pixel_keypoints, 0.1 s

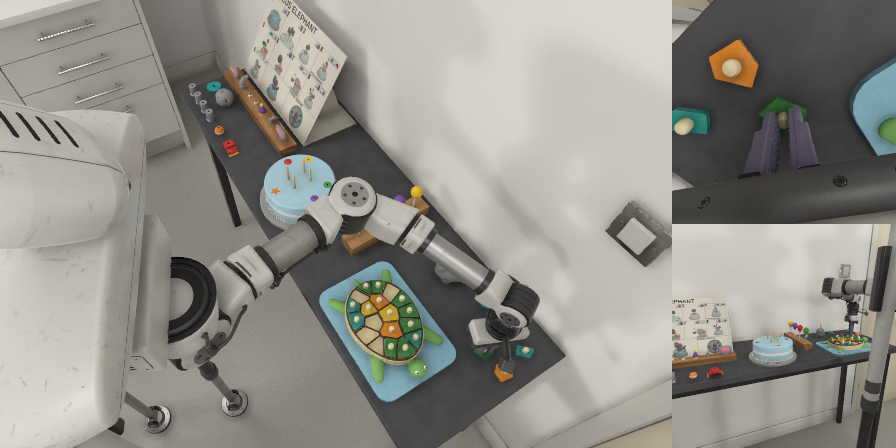R 335 277 1053, 0 57 82, -99 10 -8, 11. Base. Camera 1828, 0 -56 -83

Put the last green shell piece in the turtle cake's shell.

R663648493651679494643680494 B500500500
